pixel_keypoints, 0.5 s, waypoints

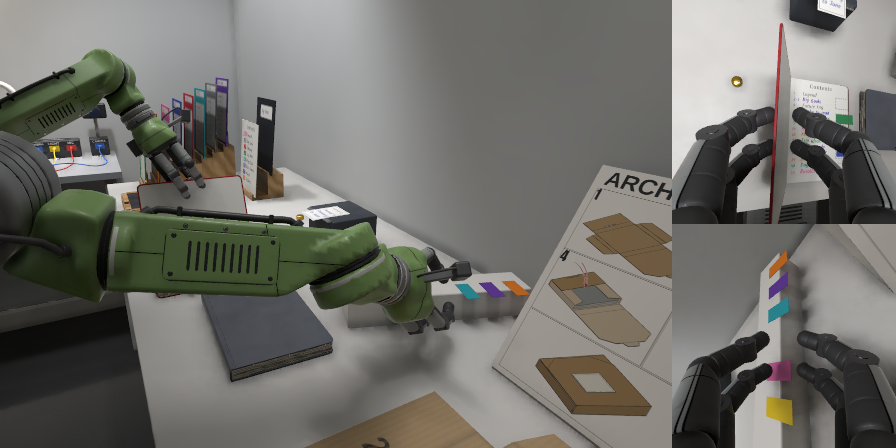R 141 103 622, 53 25 81, 9 93 -35, 26, tips 18 -21 147, 18 21 147, -18 21 147, -18 -20 147. L -299 -75 875, 51 80 32, 48 5 -88, 15, tips 18 15 147, 18 -15 146, -18 -15 146, -18 15 146. Base. Camera 379, 2 -94 -35

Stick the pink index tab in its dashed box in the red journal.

R560585508591585504596620510t500506500i500495500m500495500r500505500 L317369500356444503353444497t500500500i500501500m500500500r500500500
